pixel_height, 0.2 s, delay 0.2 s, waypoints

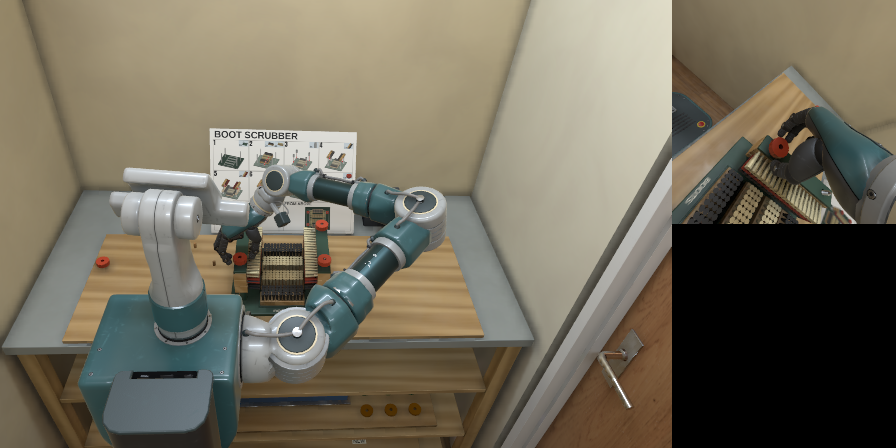R -166 833 858, 0 100 0, -97 0 -24, 37, tips 15 21 124, 24 75 125, 6 72 125, -10 41 58, -22 41 53. Base. Camera 996, 5 64 77, 100 -7 0

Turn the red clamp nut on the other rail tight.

R234261162500500500503t500498500i500500500m500502501r500500505l500499505 B500500500
